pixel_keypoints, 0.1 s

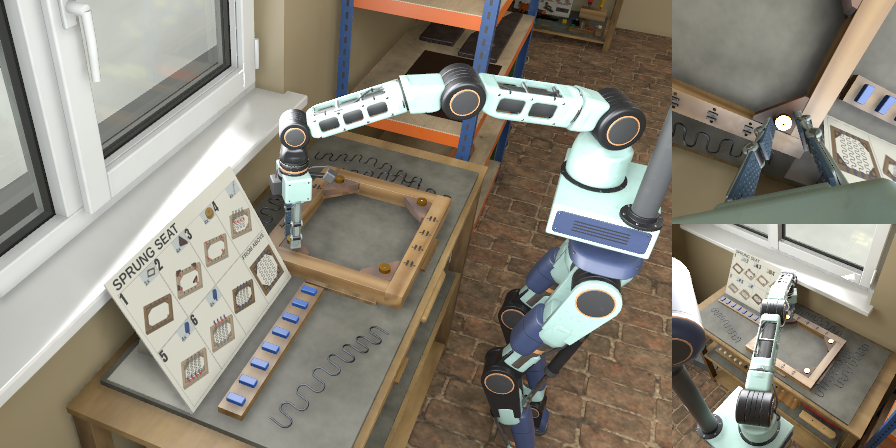R -102 24 1596, -5 80 60, 29 59 -75, 36. Base. Camera 1070, 5 -80 -60

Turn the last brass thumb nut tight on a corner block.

R457451500448505497464522504 B500500500
